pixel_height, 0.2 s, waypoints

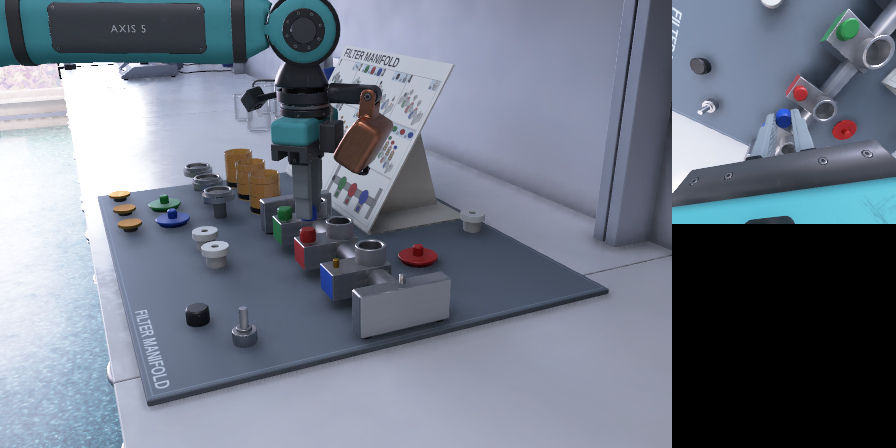R -41 268 795, 0 100 0, 35 0 94, 21. Base. Camera 391, -1 35 94, 100 2 0

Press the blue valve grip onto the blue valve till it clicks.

R332229108500477499479 B500500500
